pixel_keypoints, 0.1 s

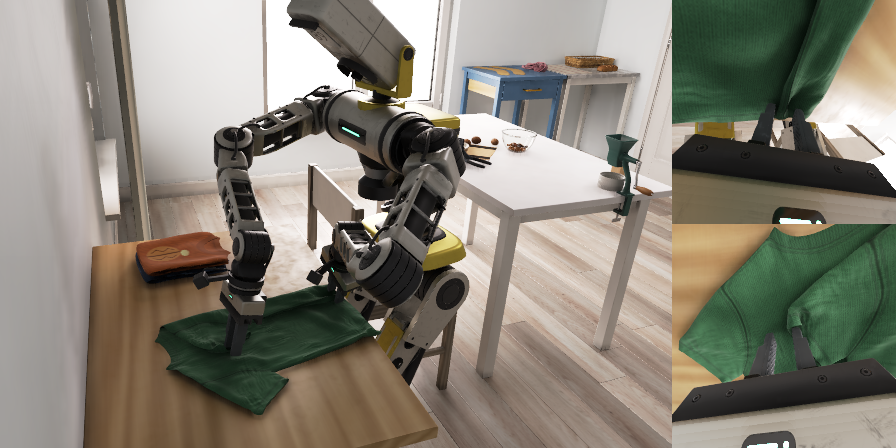R -204 240 1129, -22 94 25, -49 -33 80, 24. L -1 158 1324, -13 64 76, -47 -71 52, 26. Base. Camera 710, 3 -91 -41

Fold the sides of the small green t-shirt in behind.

R408599497403690492394676493 L505551502496593497505613494
